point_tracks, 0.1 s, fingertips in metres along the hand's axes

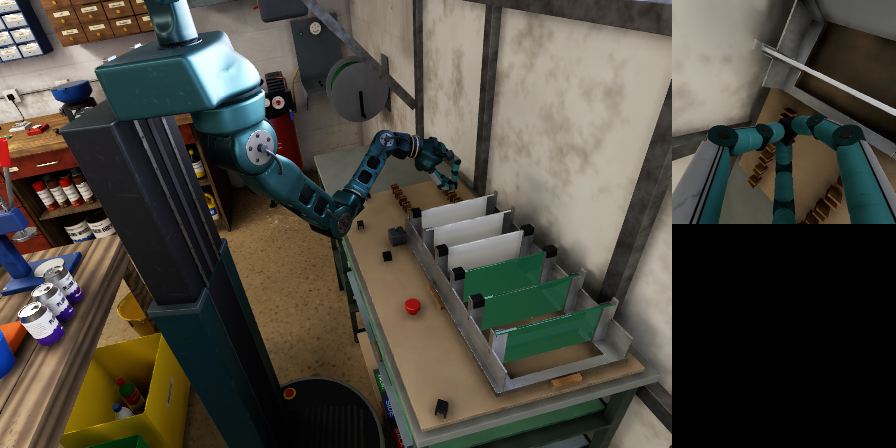R 339 -127 1167, 68 57 46, -73 60 34, 13, tips 0 -9 148, 16 9 152, -15 9 152. Base. Camera 766, -14 -81 -57
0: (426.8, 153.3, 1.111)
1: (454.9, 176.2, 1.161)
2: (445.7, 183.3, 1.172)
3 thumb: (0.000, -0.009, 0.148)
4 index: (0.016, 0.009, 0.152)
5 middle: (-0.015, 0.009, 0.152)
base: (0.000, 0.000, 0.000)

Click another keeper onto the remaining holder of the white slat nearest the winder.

0: (445.2, 151.1, 1.081)
1: (471.5, 174.9, 1.135)
2: (465.8, 179.6, 1.142)
3 thumb: (0.000, -0.008, 0.147)
4 index: (0.002, 0.002, 0.145)
5 middle: (-0.002, 0.001, 0.145)
